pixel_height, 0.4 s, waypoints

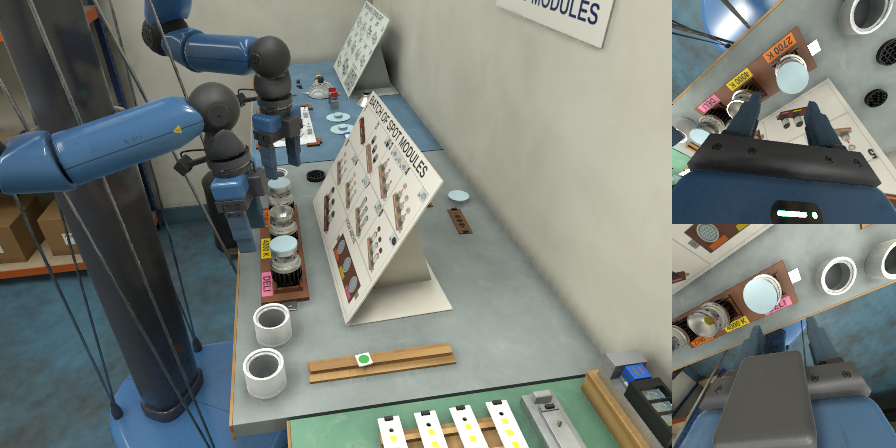R -162 465 676, 12 99 -1, -10 0 -100, 61. L -129 455 906, 1 100 0, 60 0 80, 61. Base. Camera 605, -2 56 83, 100 4 0

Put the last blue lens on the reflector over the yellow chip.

R251232141 L335110256495460477503 B500500500
